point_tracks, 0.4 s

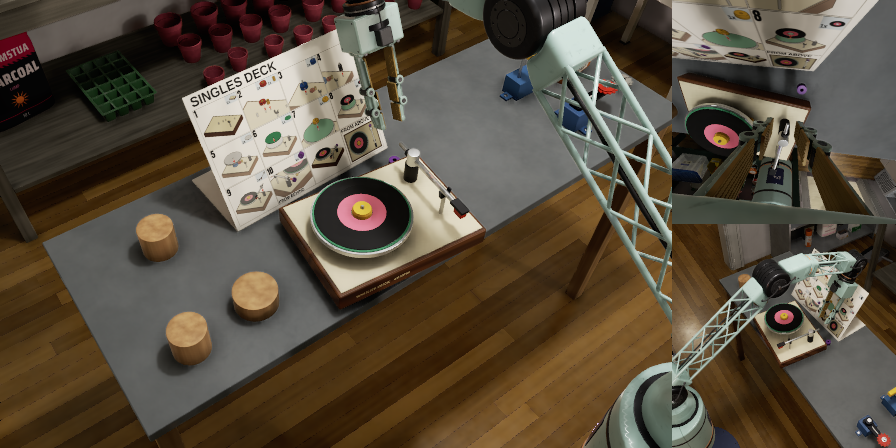R 119 -252 1537, 24 85 47, 81 -44 38, 43. Camera 1207, 1 -64 -76
0: (375.9, 63.2, 1.480)
1: (375.9, 118.7, 1.525)
2: (397.6, 108.3, 1.549)

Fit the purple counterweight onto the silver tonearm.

0: (380.3, 71.5, 1.498)
1: (378.0, 125.3, 1.550)
2: (399.4, 115.0, 1.573)
